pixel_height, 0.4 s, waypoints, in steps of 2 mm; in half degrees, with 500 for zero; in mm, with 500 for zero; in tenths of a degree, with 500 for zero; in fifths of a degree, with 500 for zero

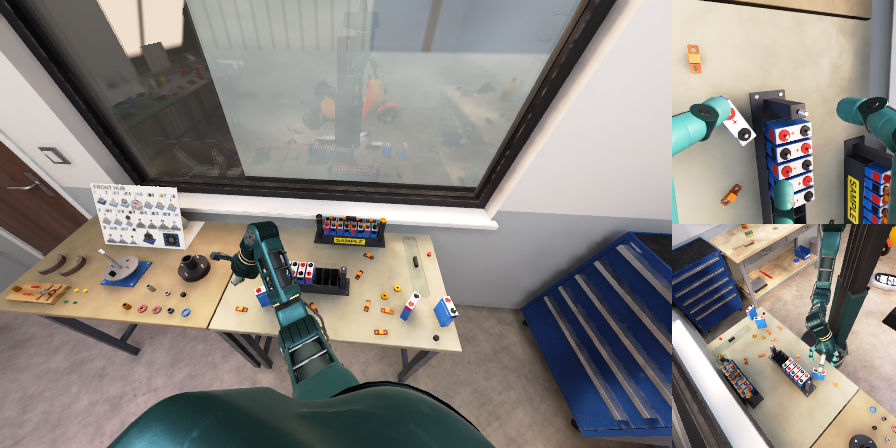R -276 641 425, -21 86 46, 61 -25 75, 94, tips 0 -55 153, 48 27 153, -48 28 153. Base. Head 34 46. Camera 1731, 0 72 70, 100 0 0

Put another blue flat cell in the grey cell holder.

R260278501500501500501t500500500i500500500m500500500 B500500500
